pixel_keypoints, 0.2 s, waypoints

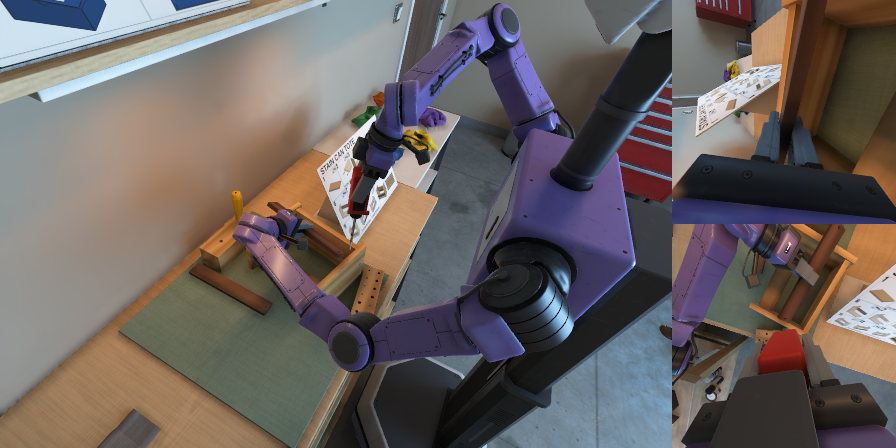R 49 -78 780, -34 67 66, 0 -70 71, 46. L -86 11 983, 49 -4 87, -45 85 29, 16. Base. Camera 874, 9 -71 -70

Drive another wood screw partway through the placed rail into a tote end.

R544379499522457503520434494 L441520511470509501472500502 B500500500
